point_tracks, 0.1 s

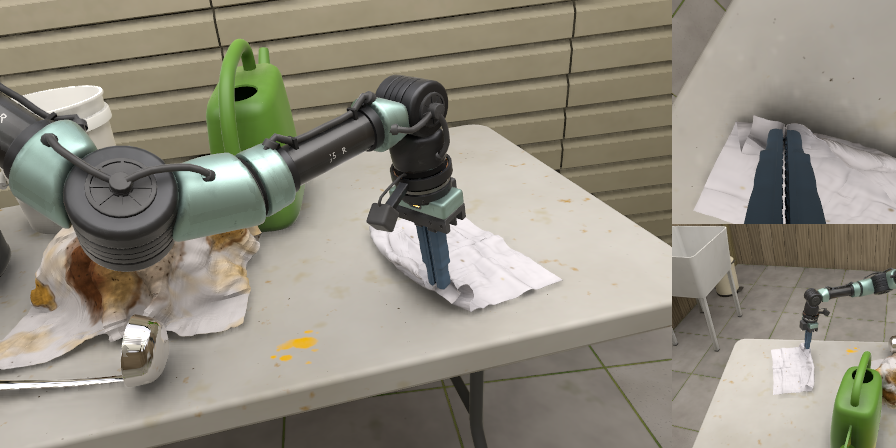R 135 69 685, 23 80 55, -68 -27 68, 2. Camera 444, -12 -87 -47
0: (425.4, 200.6, 0.619)
1: (444.7, 278.9, 0.678)
2: (431.1, 273.2, 0.693)

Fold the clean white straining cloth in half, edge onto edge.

0: (405.6, 208.3, 0.609)
1: (429.9, 286.5, 0.668)
2: (417.9, 279.4, 0.684)
